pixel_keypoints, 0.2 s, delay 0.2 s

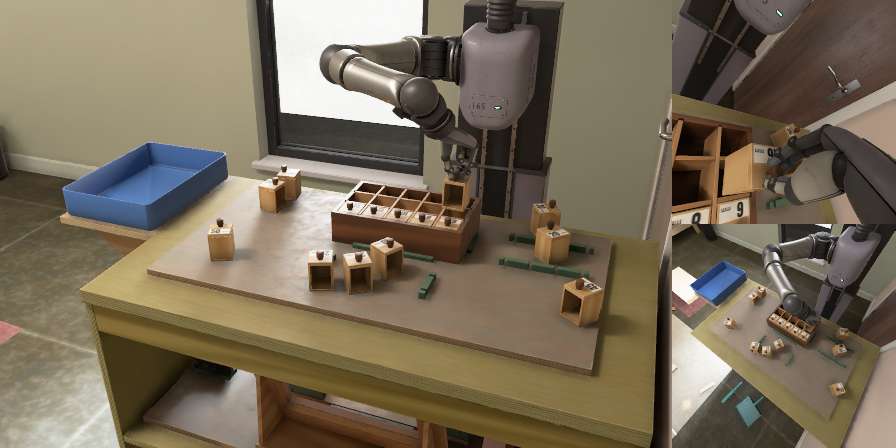R 242 -101 1361, 3 89 46, 93 -20 32, 5, tips 13 30 105, 21 48 105, 7 48 105, -8 36 47. Base. Camera 721, -3 -89 -46

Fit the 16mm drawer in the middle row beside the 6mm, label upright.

R621346507614433507622430506t502519493i497491497m498489495r500500500 B500500500
